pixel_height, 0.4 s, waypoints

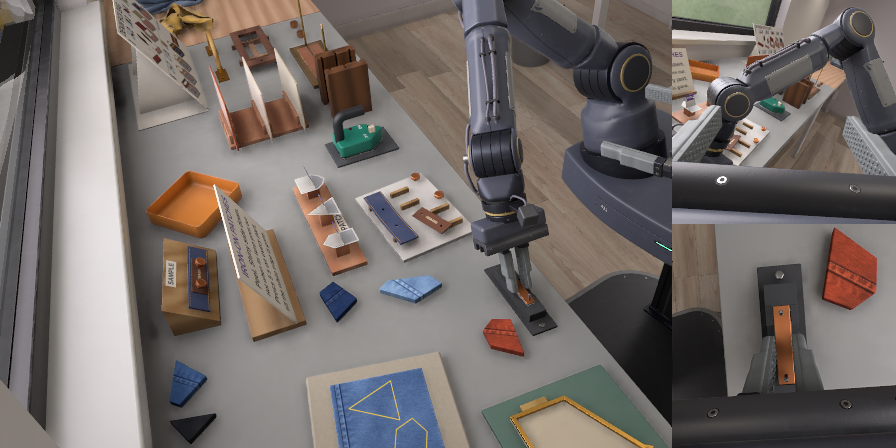R 202 791 697, 13 91 -40, -95 0 -32, 14. L 344 508 721, -69 7 72, 69 -24 69, 110. Camera 826, -9 66 74, 99 13 0

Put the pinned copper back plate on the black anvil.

R518281034500500500515 L633120318500500500500
